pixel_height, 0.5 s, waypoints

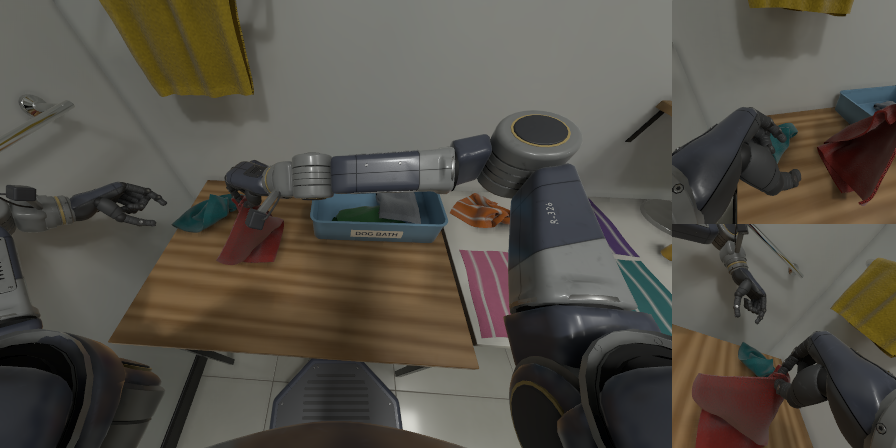R -213 377 357, -38 90 20, -80 -43 42, 0, tips 14 39 123, 16 57 124, 7 45 63, -10 43 56, -22 42 51. L -451 423 367, 68 73 7, -3 13 -99, 28, tips 16 -17 124, 15 -77 126, 6 -43 74, -10 -40 66, -21 -39 60. Base. Head 0 52. Camera 615, 0 79 61, 100 0 0

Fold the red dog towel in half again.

R238181292506523513500t502508497i501492497m500500500r500500500l500500500 L154211192500500500499t500500500i500500500m499500500r500500500l500500500 B500500500
